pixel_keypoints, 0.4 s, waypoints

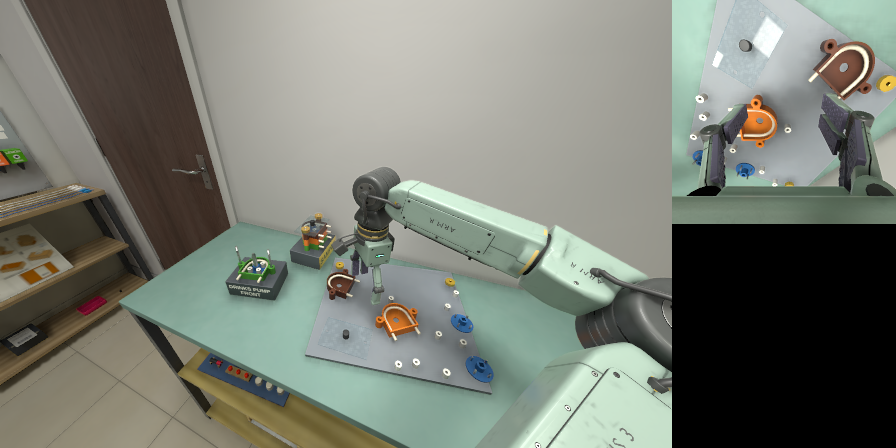R 75 144 542, 0 85 52, -28 -50 82, 86. Base. Camera 1313, 0 -86 -52

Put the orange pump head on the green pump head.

R567563496570647496549594497 B500500500
